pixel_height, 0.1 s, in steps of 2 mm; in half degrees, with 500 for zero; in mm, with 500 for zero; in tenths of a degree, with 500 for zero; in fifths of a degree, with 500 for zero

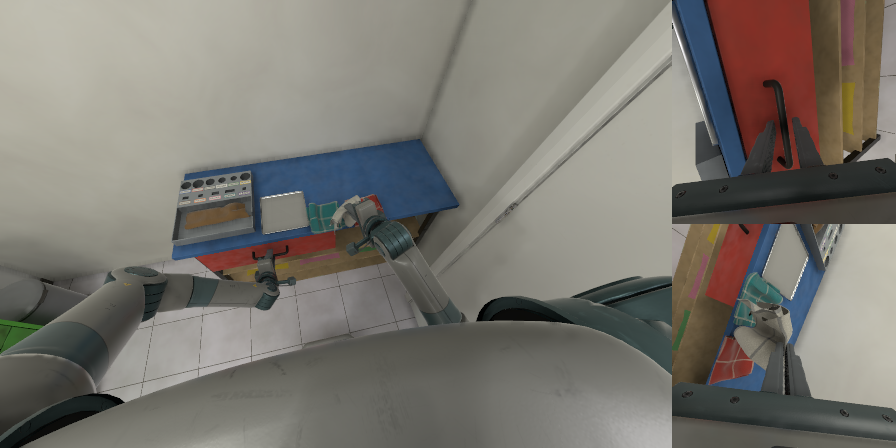R 44 631 450, -34 56 75, -34 -82 46, 4. L -270 914 411, -18 57 80, 13 82 -56, 28. Base. Head -12 58. Camera 1607, 0 85 53, 100 0 0

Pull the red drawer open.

R348207488500500500502 L270255347500500501472 B500500500
